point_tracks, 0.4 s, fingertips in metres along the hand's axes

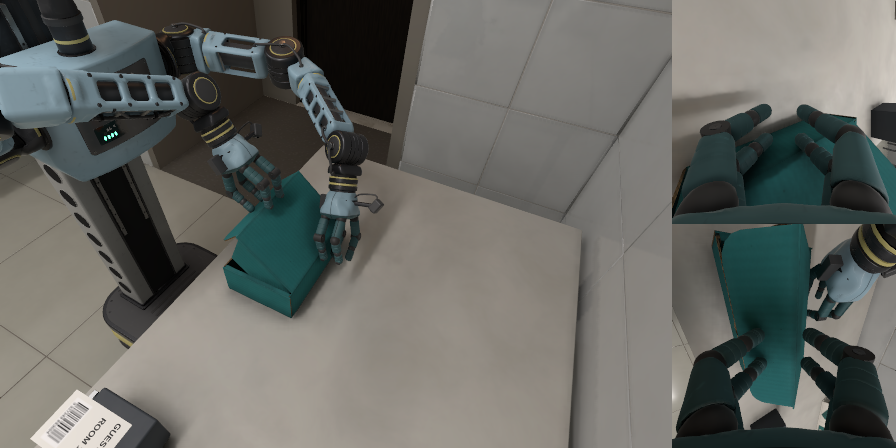R -144 -50 748, 46 77 44, 76 -8 -64, 39, tips 19 -28 131, 19 27 131, -19 27 131, -19 -28 131. L 1 64 793, -9 99 14, -50 8 -86, 25, tips 18 21 131, 19 -21 131, -19 -21 131, -19 21 131. Base. Camera 684, 4 -69 -72
0: (227.6, 145.9, 0.695)
1: (253.4, 199.8, 0.767)
2: (272.4, 196.0, 0.729)
3 thumb: (0.019, -0.028, 0.131)
4 index: (0.019, 0.027, 0.131)
5 middle: (-0.019, 0.027, 0.131)
6 ring: (-0.019, -0.028, 0.131)
10: (341.0, 196.7, 0.776)
11: (330.2, 254.9, 0.774)
12: (340.9, 251.7, 0.813)
13 thumb: (0.018, 0.021, 0.131)
14 index: (0.019, -0.021, 0.131)
15 middle: (-0.019, -0.021, 0.131)
16 ring: (-0.019, 0.021, 0.131)
base: (0.000, 0.000, 0.000)

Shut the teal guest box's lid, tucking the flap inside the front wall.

0: (227.5, 162.6, 0.727)
1: (258.1, 212.9, 0.790)
2: (274.3, 206.9, 0.750)
3 thumb: (0.019, -0.027, 0.132)
4 index: (0.019, 0.028, 0.131)
6 ring: (-0.019, -0.027, 0.131)
10: (340.9, 196.8, 0.776)
11: (330.2, 255.0, 0.774)
12: (340.8, 251.8, 0.813)
14 index: (0.019, -0.020, 0.131)
